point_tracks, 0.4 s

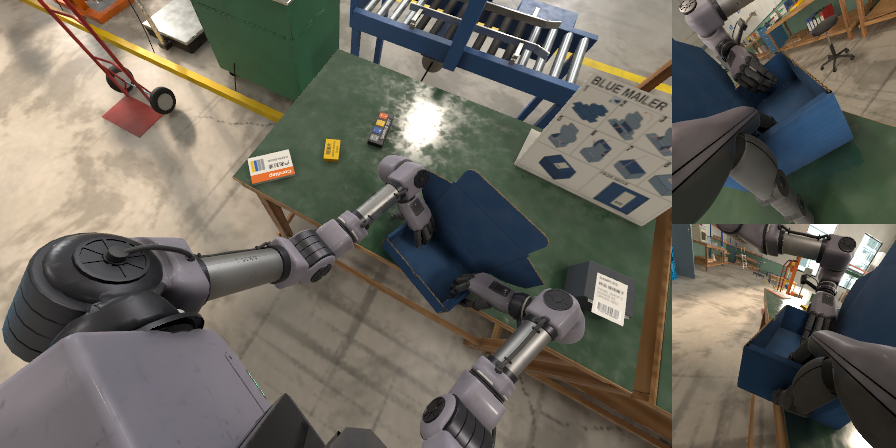R 334 203 717, -33 40 85, -56 -81 16, 6, tips 15 35 124, 21 56 126, 5 56 125, -12 58 121, -31 59 109. L 220 19 812, 4 39 92, -66 -68 32, 96, tips 15 13 123, 26 -106 124, 5 -106 125, -16 -106 122, -40 -102 103. Base. Camera 1597, 0 -36 -93
0: (492.6, 288.2, 0.615)
1: (458.6, 300.3, 0.715)
2: (452.7, 292.4, 0.719)
3: (0.015, 0.035, 0.124)
4: (0.021, 0.056, 0.126)
5: (0.005, 0.056, 0.125)
6: (-0.012, 0.058, 0.121)
7: (-0.031, 0.059, 0.109)
10: (414.4, 212.8, 0.701)
11: (391.8, 216.5, 0.830)
12: (419.3, 242.1, 0.794)
13: (0.015, 0.013, 0.123)
14: (0.026, -0.106, 0.124)
15: (0.005, -0.106, 0.125)
16: (-0.016, -0.106, 0.122)
17: (-0.040, -0.102, 0.103)
base: (0.000, 0.000, 0.000)

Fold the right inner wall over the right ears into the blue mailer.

0: (486.5, 285.6, 0.638)
1: (454.3, 300.1, 0.733)
2: (449.6, 294.2, 0.738)
3: (0.015, 0.043, 0.121)
4: (0.021, 0.051, 0.124)
6: (-0.012, 0.059, 0.122)
7: (-0.030, 0.057, 0.109)
10: (413.6, 215.9, 0.711)
11: (389.8, 218.1, 0.838)
12: (416.5, 243.7, 0.807)
13: (0.016, 0.012, 0.123)
15: (0.005, -0.099, 0.128)
17: (-0.039, -0.102, 0.103)
